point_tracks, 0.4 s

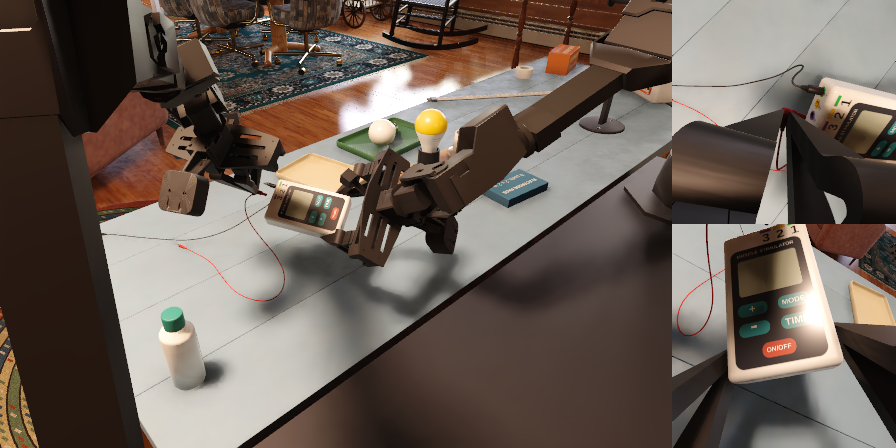R 1 -9 716, -59 14 79, 27 -89 36, 65. L -119 -50 720, 23 50 84, 92 16 -35, 4. Camera 492, -3 -84 -55
0: (393.6, 201.2, 0.621)
1: (327.1, 243.8, 0.701)
2: (343.3, 190.2, 0.732)
10: (214.4, 132.5, 0.619)
11: (258.0, 188.7, 0.716)
12: (243.3, 186.3, 0.724)

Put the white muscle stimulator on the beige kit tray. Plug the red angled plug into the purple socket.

0: (393.7, 201.3, 0.621)
1: (327.6, 242.0, 0.702)
2: (342.8, 191.9, 0.731)
10: (218.5, 137.9, 0.620)
11: (260.0, 192.6, 0.718)
12: (247.6, 190.7, 0.724)
